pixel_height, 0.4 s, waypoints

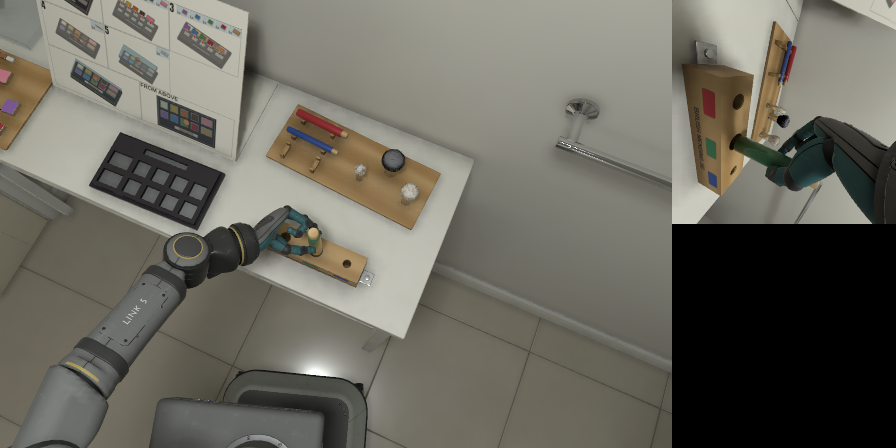R -38 835 225, 81 54 -23, 28 0 96, 9, tips 14 25 104, 13 54 105, 5 38 53. Camera 947, 0 96 29, 100 0 0

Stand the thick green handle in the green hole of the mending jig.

R313243088501500501491t501509498i501492498m500500500
